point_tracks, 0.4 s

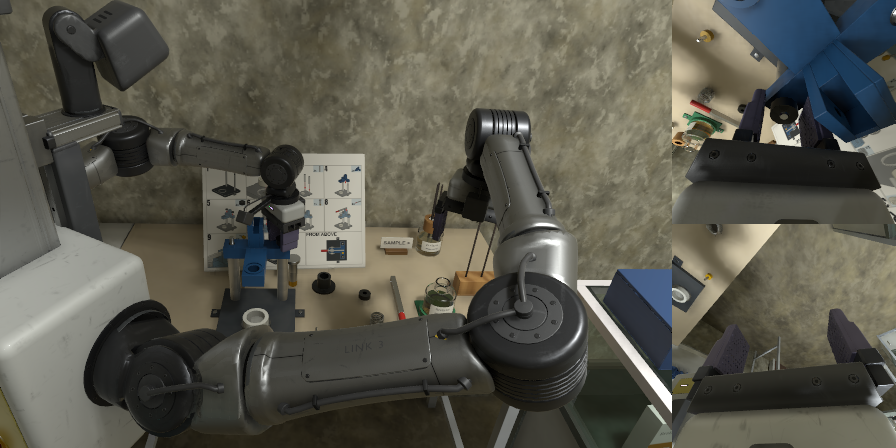R 216 23 761, -6 85 52, 90 27 -35, 94. L -117 33 1045, -6 85 52, -59 -45 67, 42. Base. Camera 763, 6 -85 -52
0: (486.9, 168.8, 0.698)
1: (435.6, 227.4, 0.781)
2: (506.7, 247.6, 0.741)
10: (281.6, 189.4, 0.983)
11: (274.6, 231.6, 1.066)
12: (289.2, 244.7, 1.025)
base: (0.000, 0.000, 0.000)

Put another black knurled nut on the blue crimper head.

0: (470.7, 177.2, 0.734)
1: (434.6, 235.6, 0.809)
2: (478.2, 248.3, 0.784)
10: (281.5, 174.4, 0.964)
11: (273.3, 218.9, 1.046)
12: (290.4, 230.9, 1.008)
